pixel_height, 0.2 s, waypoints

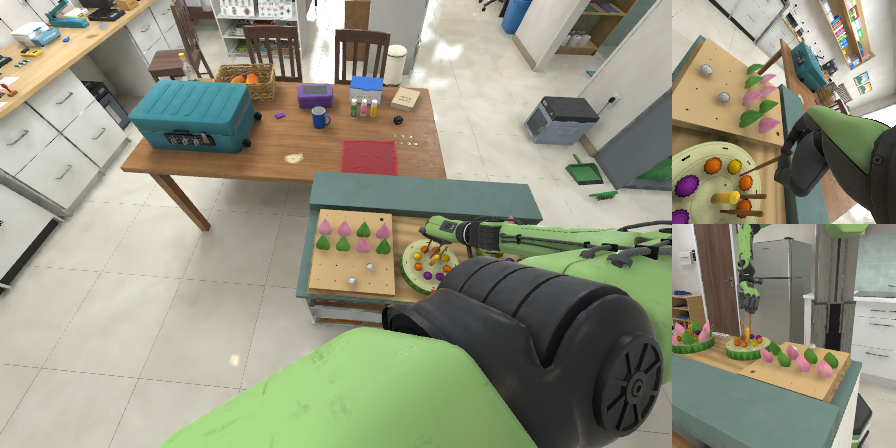R 311 700 385, 12 95 27, -83 -5 55, 0, tips 18 36 106, 19 53 108, 6 44 67, -10 42 60. Base. Head -28 58. Camera 897, 0 85 53, 100 0 0

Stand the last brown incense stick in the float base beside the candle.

R435241177499514507501t500502499i501497499m500500500r500500499 B500500500
